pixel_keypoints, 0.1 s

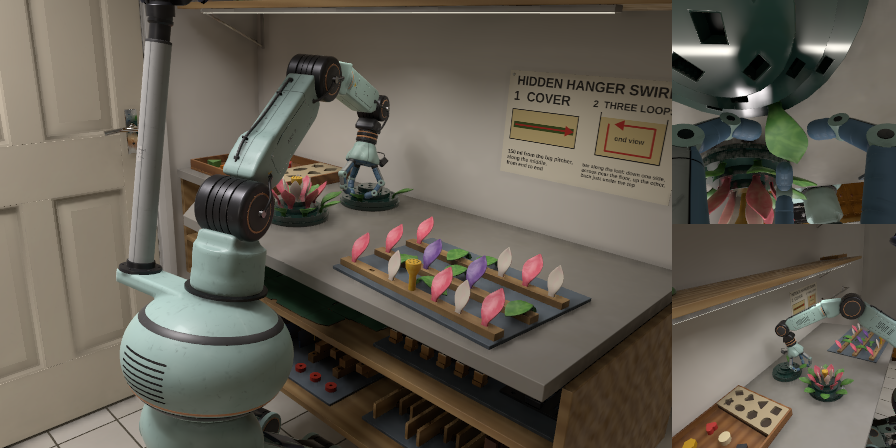R 53 -79 1659, -20 98 0, 27 6 -96, 50, tips 0 -33 133, 29 17 134, -28 17 133. Base. Camera 499, 2 -95 -32

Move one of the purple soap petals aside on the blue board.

R527392500515454497522455502t500500500i500500500m500500500 B500500500
